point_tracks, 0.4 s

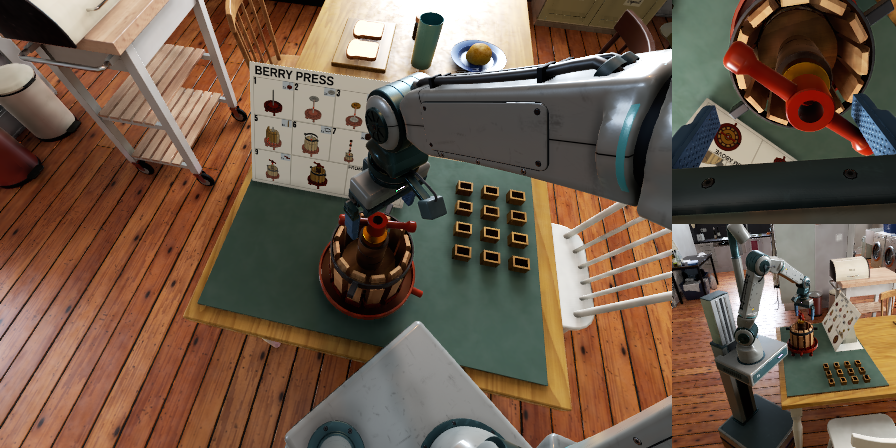R 78 -17 560, 1 48 88, -83 49 -26, 110. Base. Head 52 61. Camera 763, 0 -49 -87
0: (390.1, 169.9, 0.455)
1: (409.3, 195.7, 0.577)
2: (349.3, 232.1, 0.543)
base: (0.000, 0.000, 0.000)
head: (0.911, 1.062)

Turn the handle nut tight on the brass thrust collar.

0: (409.9, 136.5, 0.486)
1: (418.6, 162.9, 0.614)
2: (373.7, 205.5, 0.570)
